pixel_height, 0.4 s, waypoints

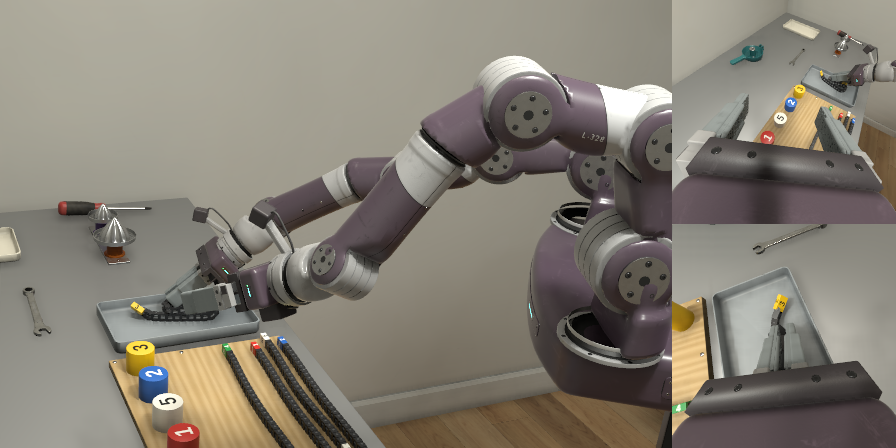R -217 832 1575, -73 66 -18, -24 0 97, 9. L -99 601 1158, -68 48 55, 65 5 76, 94. Camera 864, 3 39 92, 100 -9 0

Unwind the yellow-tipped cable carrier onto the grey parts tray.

R173300019500503503491 L220291262500500500500
